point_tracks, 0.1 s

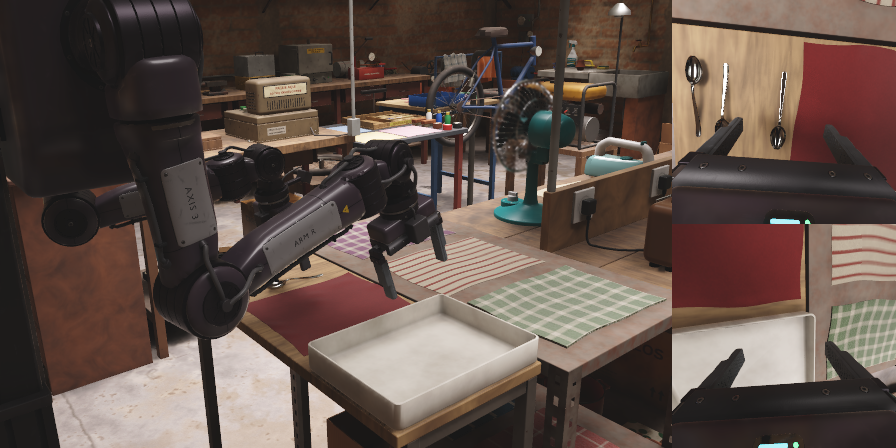R 134 80 1064, 28 84 46, 76 -49 44, 110. L -98 66 1311, 20 89 41, 59 22 -78, 110. Base. Camera 526, -3 -95 -30
0: (398.5, 210.0, 1.009)
1: (387.2, 291.7, 1.036)
2: (441.5, 251.3, 1.092)
10: (273.6, 202.5, 1.261)
11: (305.2, 263.4, 1.260)
12: (271.7, 246.9, 1.361)
base: (0.000, 0.000, 0.000)

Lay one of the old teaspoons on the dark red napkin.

0: (398.6, 210.1, 1.009)
1: (387.4, 291.7, 1.036)
2: (441.6, 251.3, 1.092)
10: (276.4, 205.9, 1.268)
11: (301.2, 265.1, 1.278)
12: (276.6, 252.7, 1.353)
